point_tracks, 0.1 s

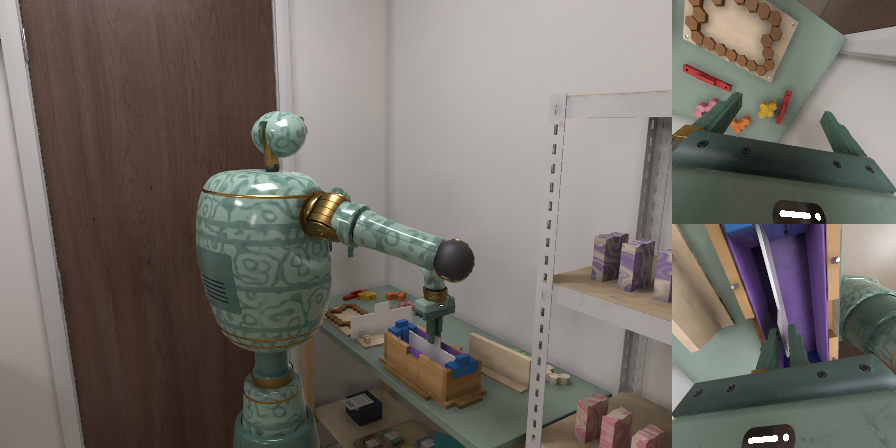R 283 328 1421, 2 98 21, -87 12 -47, 13. L 15 108 1947, 2 98 21, -68 -14 72, 110. Base. Camera 747, -2 -98 -21
0: (434.1, 297.5, 1.396)
1: (437.6, 335.6, 1.429)
2: (428.7, 338.2, 1.413)
10: (338.2, 220.6, 1.922)
11: (327.7, 247.4, 1.994)
12: (350.4, 253.4, 1.901)
base: (0.000, 0.000, 0.000)

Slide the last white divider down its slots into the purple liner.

0: (433.5, 290.5, 1.395)
1: (436.9, 328.7, 1.428)
2: (428.1, 331.3, 1.412)
10: (338.2, 220.6, 1.921)
11: (327.7, 247.4, 1.993)
12: (350.4, 253.4, 1.900)
